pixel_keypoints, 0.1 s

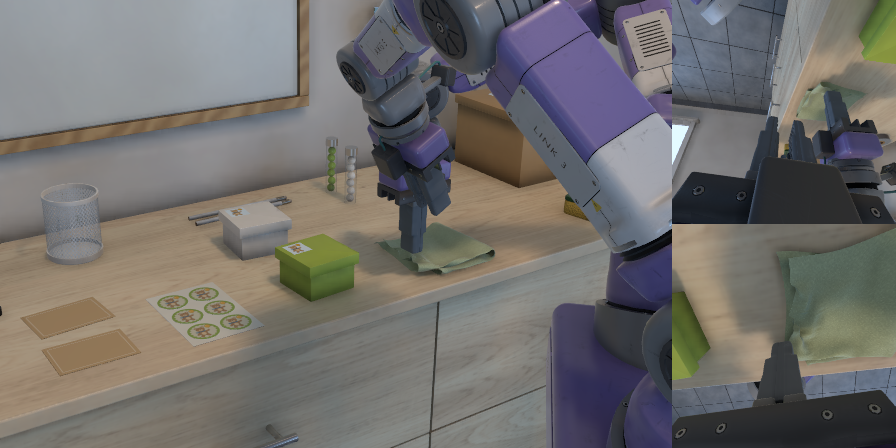R 108 26 1338, -1 93 38, 80 -22 55, 0. L 121 -33 1181, 34 67 66, -59 -40 70, 16. Camera 581, 1 -92 -38

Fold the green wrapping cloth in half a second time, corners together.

R582424504571545502581540502 L567356500
